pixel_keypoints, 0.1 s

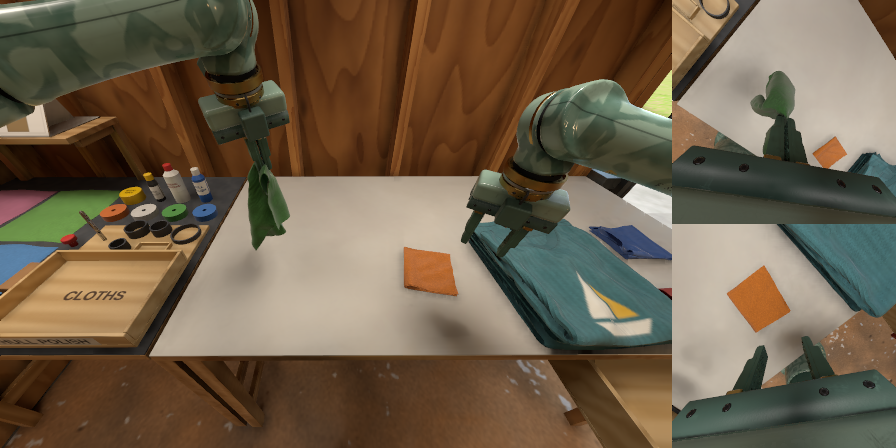R 263 32 420, -1 70 71, 86 37 -35, 49. L -131 -110 427, 0 57 82, 87 -41 28, 3. Base. Head 0 40. Camera 1312, 0 -76 -65

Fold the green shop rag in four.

L405307500433403502420412498 B500500500
